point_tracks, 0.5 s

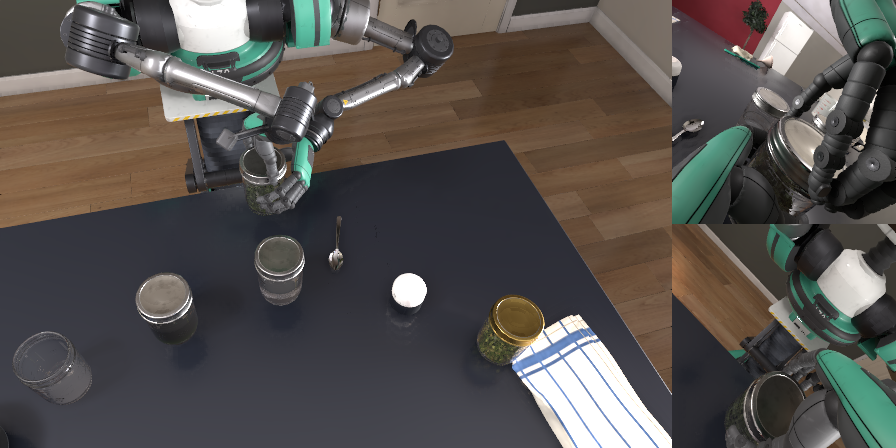R -137 -116 970, -6 59 81, -49 -72 49, 81, tips 15 0 124, 21 96 125, 4 96 125, -13 91 122, -27 91 109. L -152 -73 1019, -88 47 -2, -41 -74 53, 66, tips 15 -4 124, 22 -84 125, 4 -86 125, -12 -88 121, -27 -88 109. Camera 887, 6 -59 -80
0: (257.5, 111.3, 0.874)
1: (272.9, 178.9, 0.945)
2: (250.3, 142.9, 0.995)
3: (0.015, 0.000, 0.124)
4: (0.021, 0.096, 0.125)
5: (0.004, 0.096, 0.125)
6: (-0.013, 0.091, 0.122)
7: (-0.027, 0.091, 0.109)
10: (311.3, 156.8, 1.022)
11: (249.9, 170.4, 1.041)
12: (264.6, 201.5, 0.996)
13: (0.015, -0.004, 0.124)
14: (0.022, -0.084, 0.125)
15: (0.004, -0.086, 0.125)
16: (-0.012, -0.088, 0.121)
17: (-0.027, -0.088, 0.109)

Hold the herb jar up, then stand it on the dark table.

0: (256.2, 110.6, 0.875)
1: (250.9, 176.0, 0.947)
2: (270.3, 144.6, 0.996)
3: (0.018, 0.044, 0.119)
4: (0.019, 0.069, 0.124)
5: (0.005, 0.081, 0.124)
6: (-0.012, 0.085, 0.121)
7: (-0.027, 0.092, 0.109)
10: (311.5, 156.2, 1.022)
11: (251.2, 172.3, 1.037)
12: (263.5, 198.1, 1.000)
13: (0.020, -0.047, 0.117)
14: (0.021, -0.059, 0.122)
15: (0.004, -0.072, 0.122)
16: (-0.012, -0.082, 0.121)
17: (-0.028, -0.083, 0.110)
